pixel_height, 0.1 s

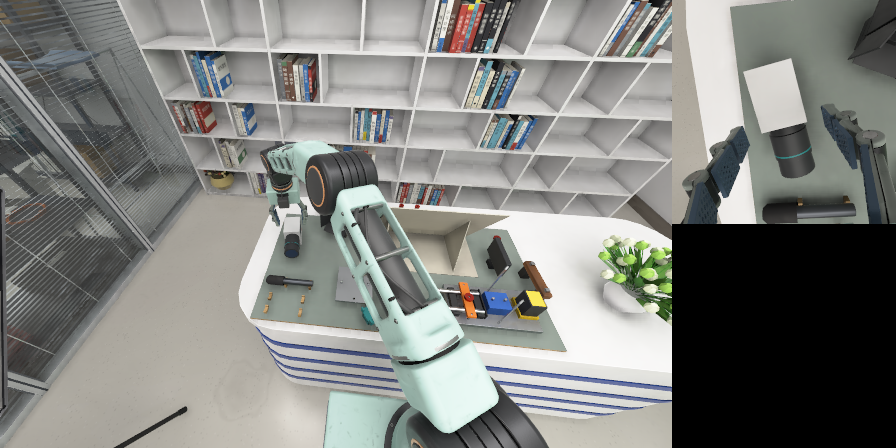R -162 645 648, -1 99 15, 100 -1 7, 82. Base. Camera 787, 0 72 70, 100 0 0

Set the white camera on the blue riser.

R289220132502499501500 B500500500
